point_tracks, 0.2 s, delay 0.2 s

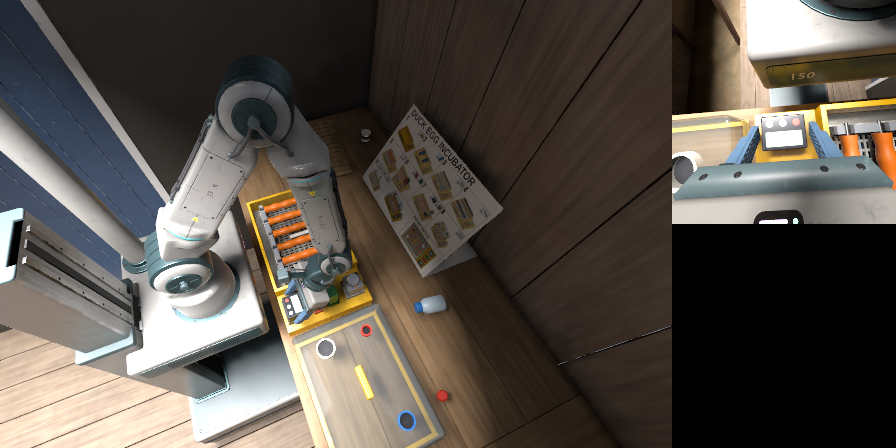R -105 207 826, -46 64 62, -38 -77 51, 69. Base. Camera 881, 0 -55 -83
0: (313.4, 279.4, 0.751)
1: (299.2, 320.8, 0.803)
2: (288.2, 289.1, 0.849)
base: (0.000, 0.000, 0.000)

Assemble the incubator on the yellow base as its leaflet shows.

0: (313.2, 277.3, 0.740)
1: (298.8, 319.4, 0.792)
2: (287.8, 287.3, 0.838)
